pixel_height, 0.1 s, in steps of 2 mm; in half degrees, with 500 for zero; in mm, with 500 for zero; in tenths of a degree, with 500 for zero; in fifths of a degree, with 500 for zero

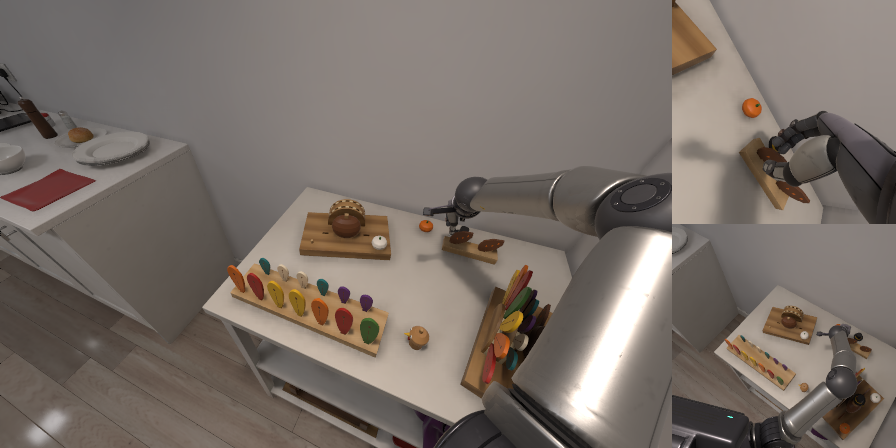R 314 491 518, 14 99 -4, 25 0 97, 19, tips 13 23 104, 20 54 105, 5 54 105, -9 34 55. Base. Head -24 43. Camera 1458, 0 68 73, 100 0 0

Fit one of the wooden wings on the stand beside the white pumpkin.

R477225487498508493499t500501500i499500500m500500499r500500500
